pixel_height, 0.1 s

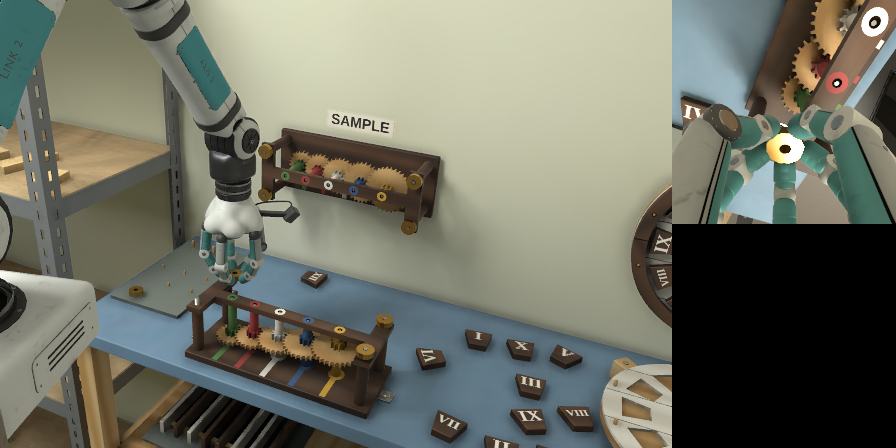R -147 544 928, 0 100 0, -79 0 -61, 22, tips 0 -19 146, 18 -6 146, 12 16 146, -11 16 146, -17 -5 146. Base. Camera 688, 3 43 90, 100 -6 0

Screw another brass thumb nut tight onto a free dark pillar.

R211278146500482500485t500517491i476508484m487480485r513479485l523508485 B500500500
